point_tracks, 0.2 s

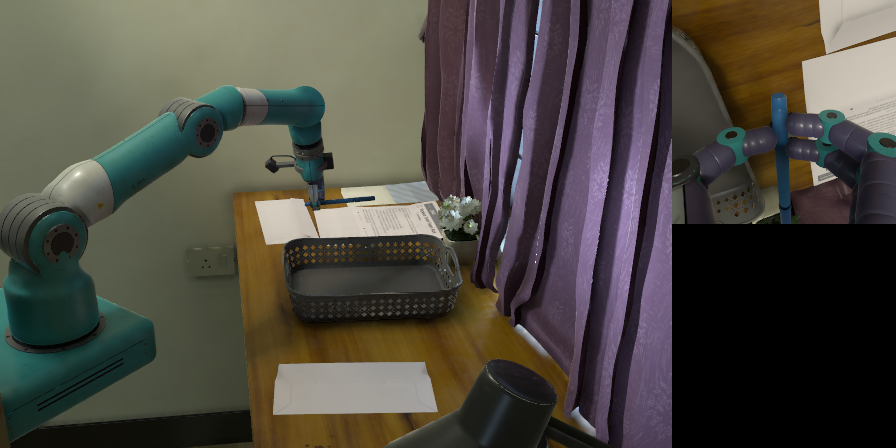R -38 -41 1697, 11 78 62, -1 -62 78, 4, tips 0 -11 108, 10 7 108, -10 7 110. Camera 755, 0 -92 -40
0: (308.5, 153.8, 1.623)
1: (316.2, 206.3, 1.688)
2: (316.3, 199.1, 1.707)
3: (0.000, -0.011, 0.108)
4: (0.010, 0.007, 0.108)
5: (-0.010, 0.007, 0.110)

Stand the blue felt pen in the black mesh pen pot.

0: (321.6, 153.3, 1.601)
1: (329.4, 204.4, 1.672)
2: (330.7, 197.9, 1.687)
3: (0.000, -0.007, 0.105)
4: (0.010, 0.004, 0.107)
5: (-0.010, 0.002, 0.107)
